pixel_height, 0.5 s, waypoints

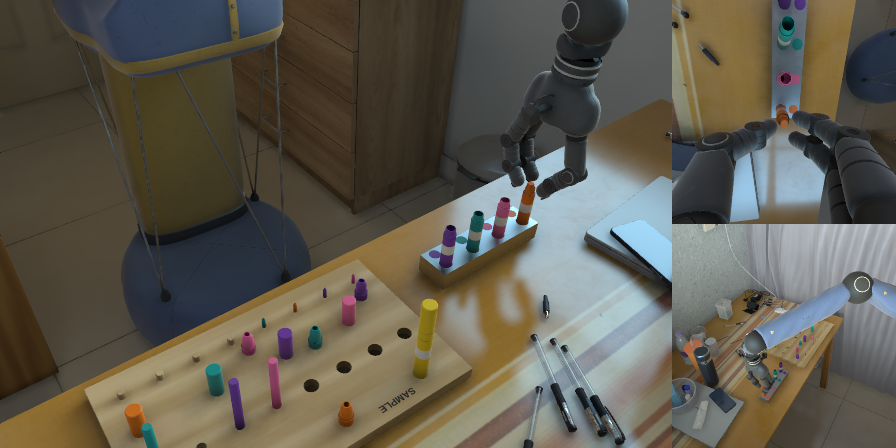R 309 575 804, -7 100 5, -57 -8 82, 16, tips 0 -20 177, 15 20 178, -15 17 178. Base. Camera 686, 0 64 77, 100 0 0

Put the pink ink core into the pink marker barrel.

R536165140500500500499t500501500i500500500m500501500 B500500500
